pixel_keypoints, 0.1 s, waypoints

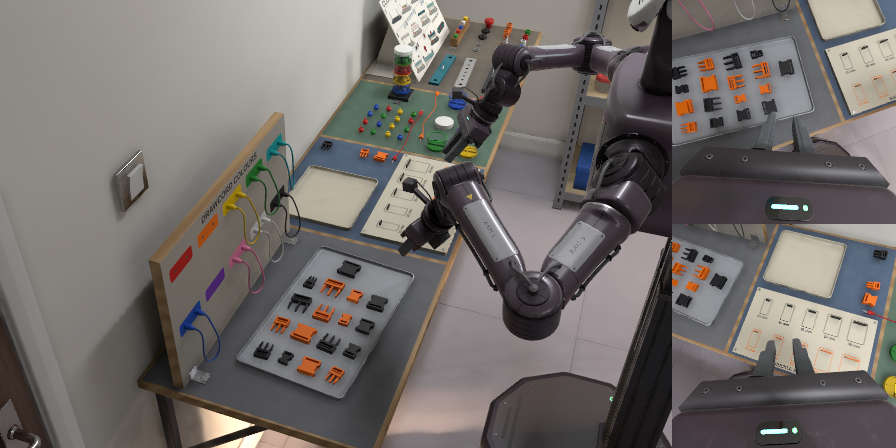R 283 -176 1966, -54 67 51, -4 -62 78, 24. L 158 49 1696, -35 46 81, 70 -45 56, 24. Base. Camera 1276, 0 -78 -63

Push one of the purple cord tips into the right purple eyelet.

R641341500612401499610387500 L596495500578526500565539500 B478411501
